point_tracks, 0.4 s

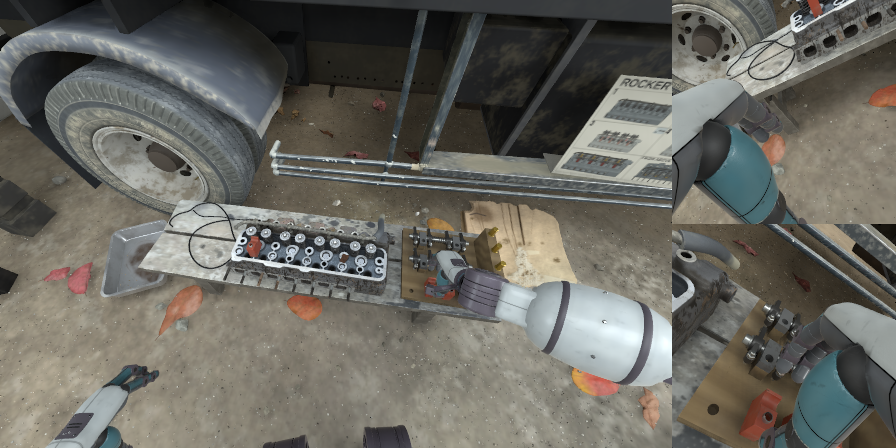R 310 171 794, 1 57 82, 17 -81 56, 65, tips 21 15 153, 34 100 155, 9 101 155. L -431 411 561, 0 57 82, 10 82 -57, 119, tips 21 13 152, 30 -130 154, 6 -130 154. Base. Head -6 55. Camera 1189, 0 -57 -82
0: (449.5, 261.1, 0.695)
1: (436.3, 291.6, 0.770)
2: (435.0, 265.9, 0.817)
3: (0.021, 0.015, 0.153)
4: (0.034, 0.100, 0.155)
5: (0.009, 0.101, 0.155)
10: (95.3, 413.9, 0.463)
11: (126.0, 453.9, 0.522)
12: (147.4, 374.9, 0.601)
13: (0.021, 0.013, 0.152)
14: (0.030, -0.130, 0.154)
15: (0.006, -0.130, 0.154)
base: (0.000, 0.000, 0.000)
head: (-0.100, 0.965)

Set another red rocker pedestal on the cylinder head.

0: (447.5, 263.9, 0.709)
1: (434.7, 292.2, 0.787)
2: (433.6, 269.5, 0.829)
3: (0.022, 0.020, 0.153)
4: (0.034, 0.097, 0.155)
5: (0.009, 0.097, 0.154)
